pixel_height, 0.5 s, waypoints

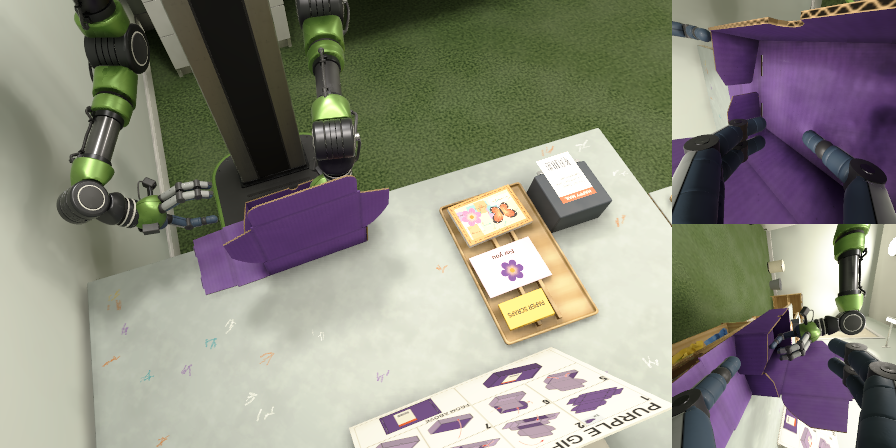R -340 864 517, 95 19 24, 19 -98 5, 96, tips 0 -57 146, 12 56 147, -12 56 147. L -140 924 492, -58 72 -39, 69 68 24, 39, tips 0 29 145, 12 -27 146, -12 -27 147. Base. Camera 974, -7 88 47, 100 8 0

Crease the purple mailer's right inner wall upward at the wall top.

R197229041499505497501t500500500i500500500m500500500 L305230027500500500501t500501500i500500500m500499500 B500500500
